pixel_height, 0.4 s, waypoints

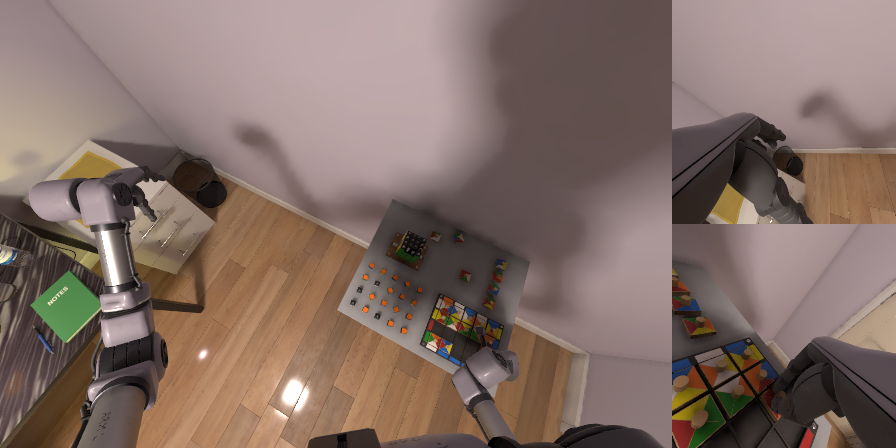R 486 911 -89, 2 100 3, 99 -2 -11, 4, tips 15 35 124, 21 54 126, 5 54 125, -12 42 56, -28 39 51. L -481 608 313, 0 100 0, 14 0 -99, 96, tips 15 12 123, 26 -105 124, 5 -106 125, -16 -106 122, -40 -102 103. Base. Camera 946, 0 93 36, 100 0 0

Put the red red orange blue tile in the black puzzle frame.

R487353030500500500499t500499500i500501500m500501500r500499500l500499500 L154196338
